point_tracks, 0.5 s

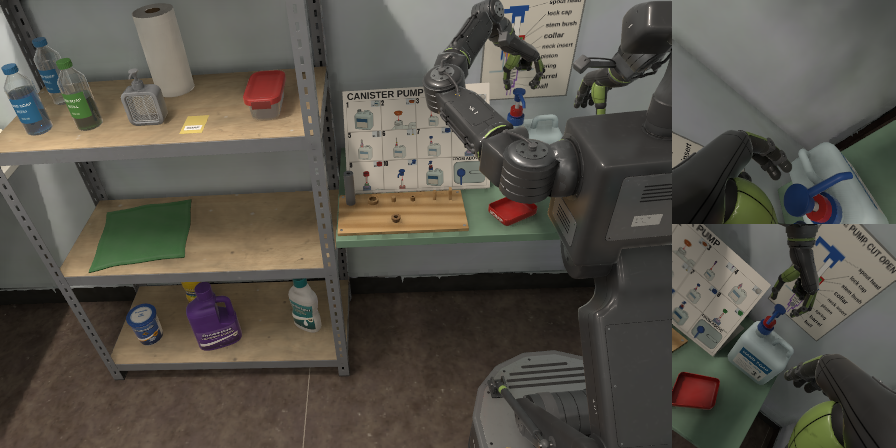R 569 -243 1233, 8 76 65, -4 -64 76, 96, tips 15 -12 123, 21 106 124, 4 106 125, -13 107 122, -28 104 102. L 501 -380 1494, 8 76 65, -100 8 3, 51, tips 15 -14 124, 24 -80 125, 6 -80 125, -10 -40 65, -21 -39 59. Base. Camera 1742, -9 -76 -65
0: (601.2, 64.0, 1.156)
1: (599.4, 127.9, 1.189)
2: (579.1, 102.3, 1.278)
3: (0.015, -0.012, 0.123)
4: (0.021, 0.106, 0.124)
5: (0.004, 0.106, 0.125)
6: (-0.013, 0.107, 0.122)
7: (-0.028, 0.104, 0.102)
10: (525.9, 40.2, 1.416)
11: (506.5, 84.4, 1.495)
12: (532.7, 82.0, 1.493)
13: (0.015, -0.014, 0.124)
14: (0.024, -0.080, 0.125)
15: (0.006, -0.080, 0.125)
16: (-0.010, -0.040, 0.065)
17: (-0.021, -0.039, 0.059)
base: (0.000, 0.000, 0.000)

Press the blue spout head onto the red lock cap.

0: (601.3, 64.1, 1.156)
1: (599.6, 128.0, 1.189)
2: (579.2, 102.3, 1.277)
10: (533.2, 22.9, 1.345)
11: (514.1, 71.9, 1.415)
12: (538.1, 66.2, 1.429)
14: (0.023, -0.080, 0.125)
